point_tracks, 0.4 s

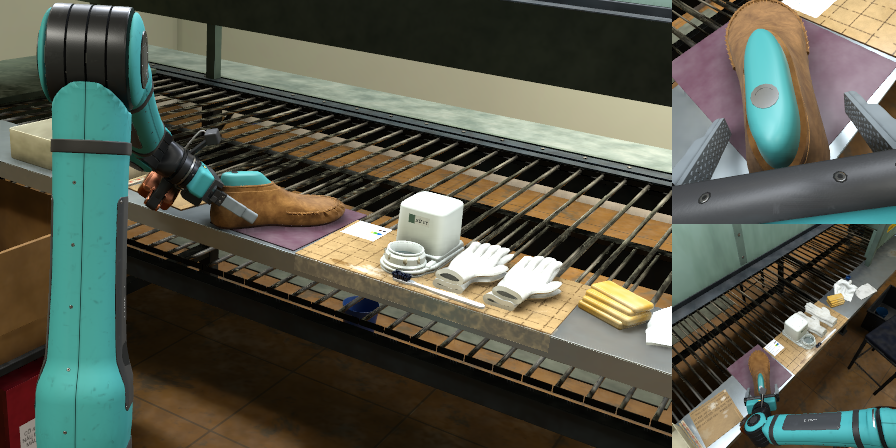R -177 -33 1689, 75 50 43, 31 30 -90, 110. Camera 625, 7 -93 -36
0: (190.2, 172.9, 1.638)
1: (235.0, 196.6, 1.747)
2: (249.4, 216.0, 1.630)

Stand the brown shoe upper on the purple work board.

0: (180.1, 164.5, 1.628)
1: (225.8, 189.1, 1.737)
2: (239.6, 207.8, 1.620)
